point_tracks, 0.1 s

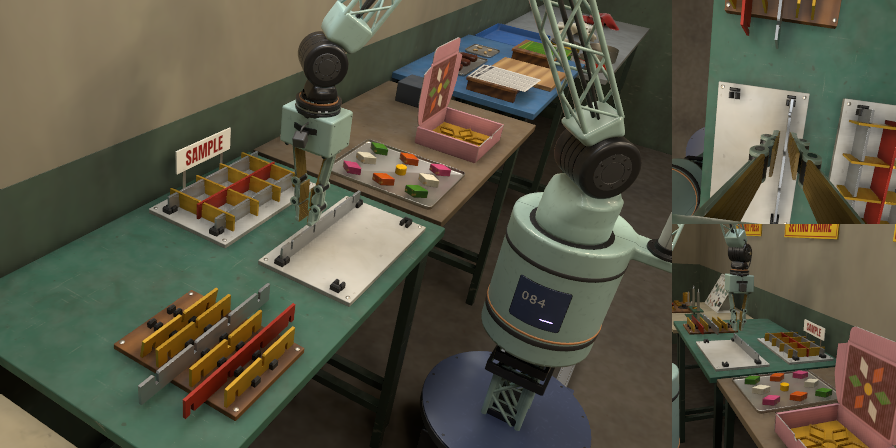R -61 -27 1382, -11 83 54, -85 -36 39, 18. Base. Camera 1635, 12 -85 -52
0: (311.7, 161.5, 1.317)
1: (314.3, 213.8, 1.375)
2: (299.6, 207.6, 1.390)
base: (0.000, 0.000, 0.000)

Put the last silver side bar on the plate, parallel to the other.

0: (298.6, 172.3, 1.272)
1: (301.8, 226.1, 1.329)
2: (286.8, 219.6, 1.343)
